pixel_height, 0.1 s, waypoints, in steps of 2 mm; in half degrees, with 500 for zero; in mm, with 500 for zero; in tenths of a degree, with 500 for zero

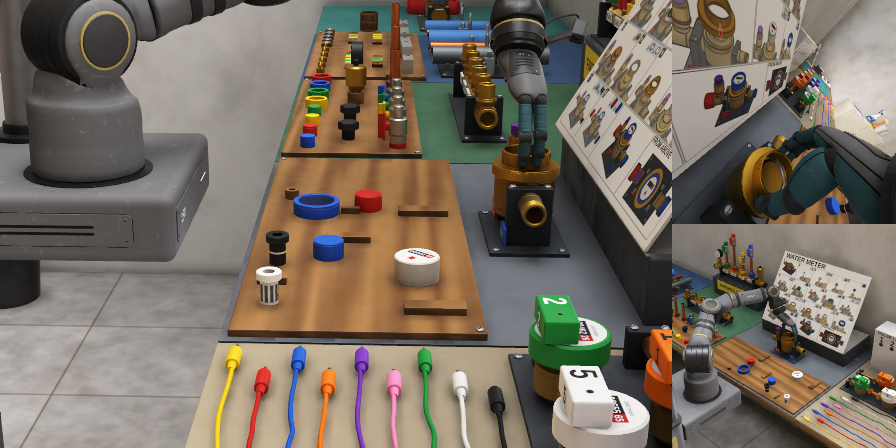R 222 340 1250, 0 100 0, -7 0 -100, 52, tips 13 5 105, 21 69 105, 5 70 106. Base. Camera 1264, 0 32 95, 100 0 0

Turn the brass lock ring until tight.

R526147464500423500511t500496500i499507500m500507500 B500500500
